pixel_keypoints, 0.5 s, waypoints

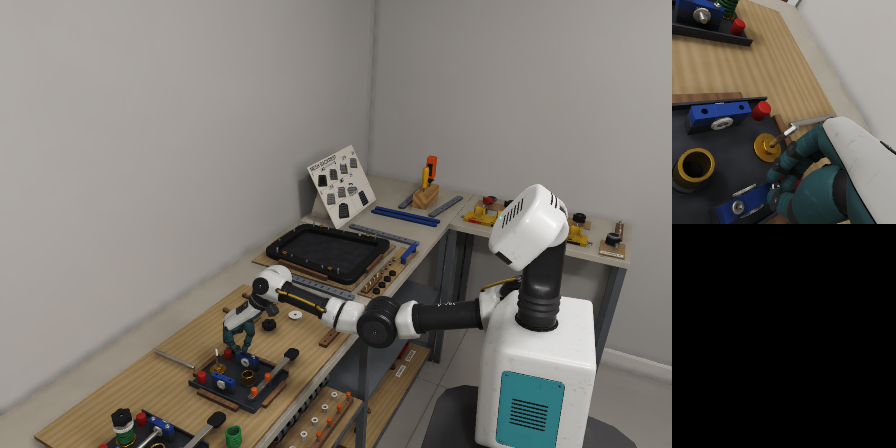R -261 338 1407, -2 91 42, -98 7 -19, 2, tips 15 37 124, 24 54 126, 6 53 125, -10 41 60, -22 41 55. Base. Camera 1773, 2 -91 -42

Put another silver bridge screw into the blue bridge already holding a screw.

R401627500411681501396684499t500492500i500512500m500511501r500500506l500500504 B500500500
